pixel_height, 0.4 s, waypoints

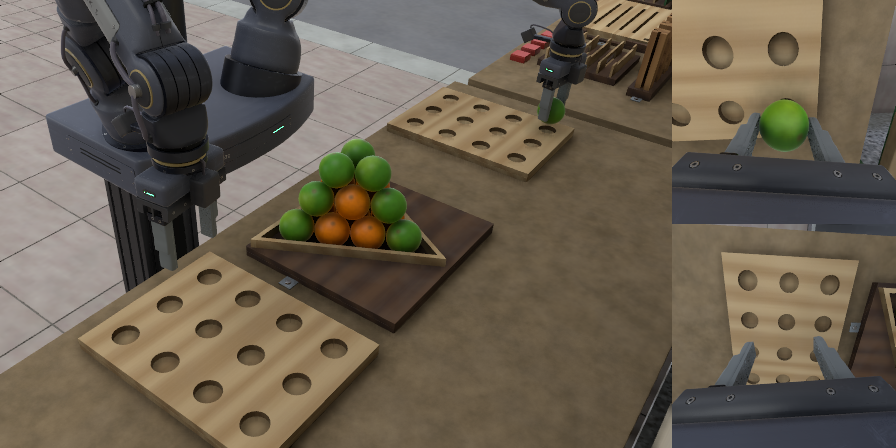R -169 532 689, 0 100 0, 48 0 88, 70. L 485 633 1320, 0 100 0, 70 0 71, 56. Base. Camera 701, 2 58 81, 100 -3 0

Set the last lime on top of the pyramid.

R188242168 L521096133500500500497 B500500500
